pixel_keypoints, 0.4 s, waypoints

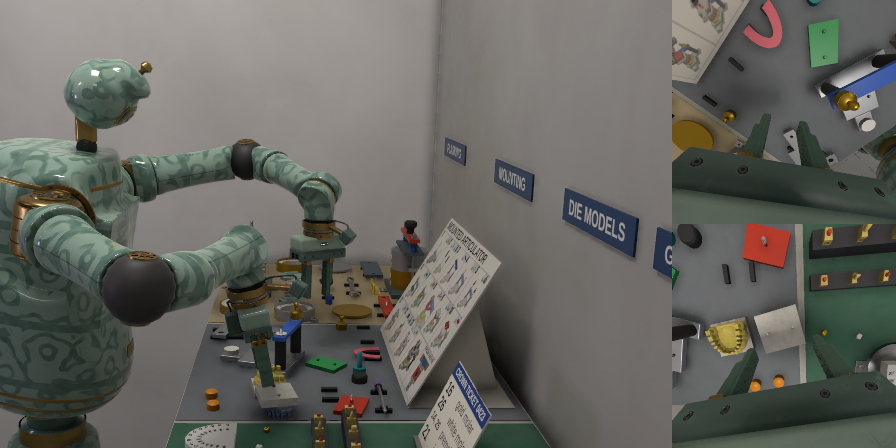R -122 246 1322, 17 96 23, 22 19 -96, 73. L -41 142 1658, -4 98 19, -83 7 -55, 36. Base. Camera 1426, 3 -98 -19

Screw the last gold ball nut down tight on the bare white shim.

R414616500 L492523529485608522493599535 B500500500
